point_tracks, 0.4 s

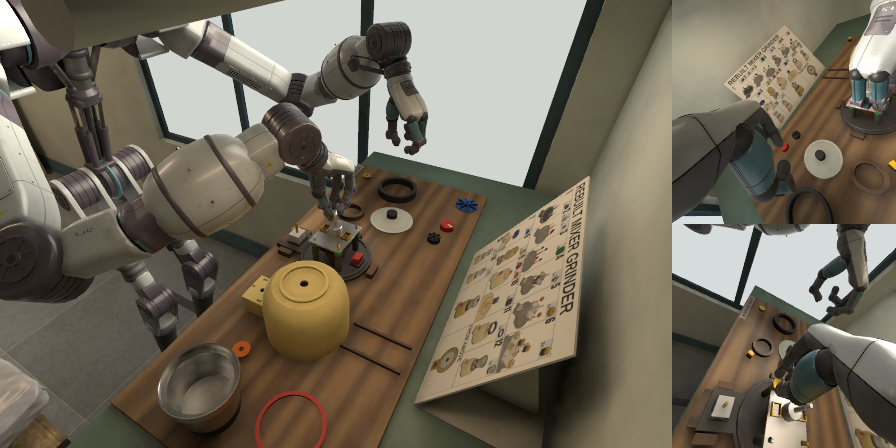R -8 -38 852, 1 79 61, 70 -44 56, 5, tips 21 45 154, 33 70 155, 9 71 155. L 166 -186 930, 1 78 62, -50 -53 68, 13, tips 24 -35 133, 26 -82 136, 9 -55 92. Base. Camera 629, -2 -78 -62
0: (330.3, 158.8, 0.779)
1: (327.5, 208.4, 0.846)
2: (335.2, 203.8, 0.859)
3: (0.021, 0.045, 0.154)
4: (0.033, 0.070, 0.155)
5: (0.009, 0.071, 0.155)
10: (406.9, 100.3, 0.855)
11: (397.7, 145.3, 0.941)
12: (406.1, 150.7, 0.918)
13: (0.024, -0.035, 0.133)
14: (0.026, -0.082, 0.136)
15: (0.009, -0.055, 0.092)
base: (0.000, 0.000, 0.000)

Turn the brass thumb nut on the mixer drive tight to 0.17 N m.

0: (331.4, 162.2, 0.783)
1: (330.6, 211.9, 0.847)
2: (333.9, 205.7, 0.866)
3: (0.021, 0.045, 0.153)
4: (0.033, 0.071, 0.155)
5: (0.009, 0.071, 0.156)
10: (407.0, 100.5, 0.855)
11: (397.7, 145.5, 0.942)
12: (406.1, 150.9, 0.919)
13: (0.024, -0.034, 0.133)
14: (0.026, -0.083, 0.135)
15: (0.009, -0.055, 0.093)
